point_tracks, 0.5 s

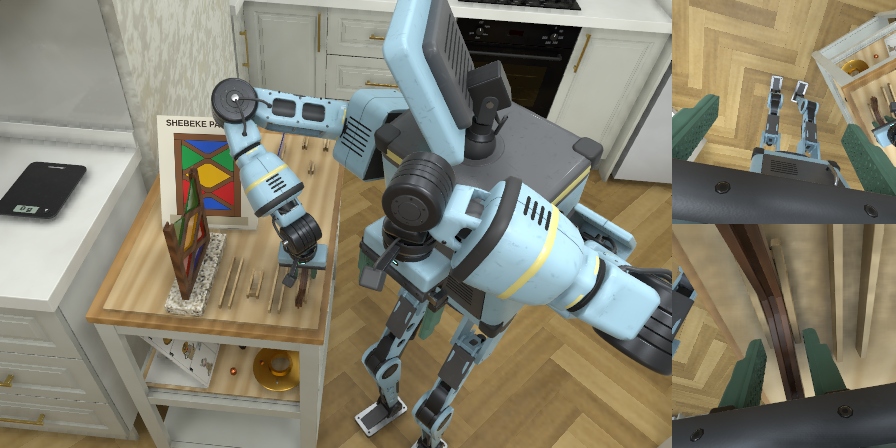R -79 122 1307, -1 49 87, -100 -8 3, 34. L 84 110 736, -5 70 71, -65 -56 51, 110. Base. Camera 1919, 4 -70 -71
0: (301.7, 250.2, 1.203)
1: (314.5, 272.5, 1.306)
2: (293.1, 270.6, 1.308)
10: (406.7, 243.2, 0.651)
11: (362.8, 272.7, 0.769)
12: (428.3, 330.9, 0.703)
base: (0.000, 0.000, 0.000)

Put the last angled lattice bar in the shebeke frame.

0: (301.7, 249.8, 1.203)
1: (307.7, 271.7, 1.306)
2: (299.8, 271.0, 1.307)
10: (406.9, 242.9, 0.651)
11: (363.0, 272.5, 0.769)
12: (428.5, 330.8, 0.703)
